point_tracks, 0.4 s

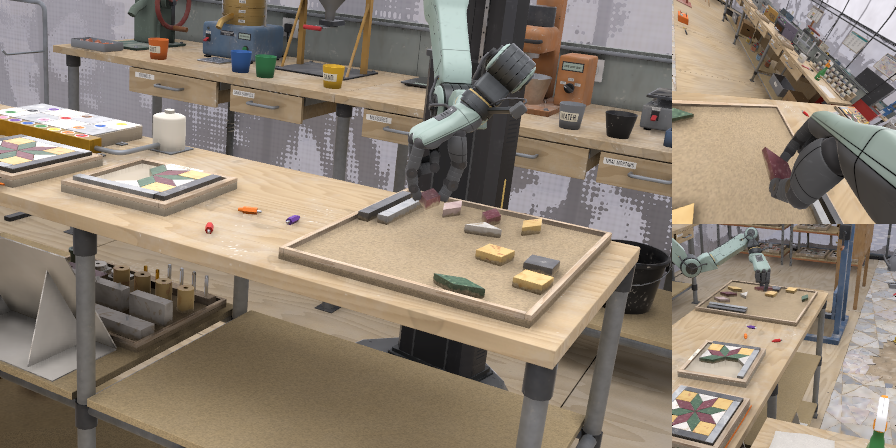R 171 -58 1612, -10 95 30, -98 -5 -18, 16, tips 20 31 148, 20 80 150, 8 54 76, -13 51 68. Base. Camera 535, 8 -95 -31
0: (438.0, 125.8, 1.576)
1: (438.9, 191.4, 1.615)
2: (419.6, 190.3, 1.609)
3: (0.020, 0.031, 0.148)
4: (0.020, 0.080, 0.150)
5: (0.008, 0.054, 0.076)
6: (-0.013, 0.051, 0.068)
base: (0.000, 0.000, 0.000)

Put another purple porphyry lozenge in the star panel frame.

0: (377.9, 109.4, 1.576)
1: (375.3, 175.2, 1.614)
2: (364.0, 174.1, 1.612)
3: (0.021, 0.050, 0.143)
4: (0.023, 0.061, 0.145)
5: (0.008, 0.053, 0.077)
base: (0.000, 0.000, -0.001)
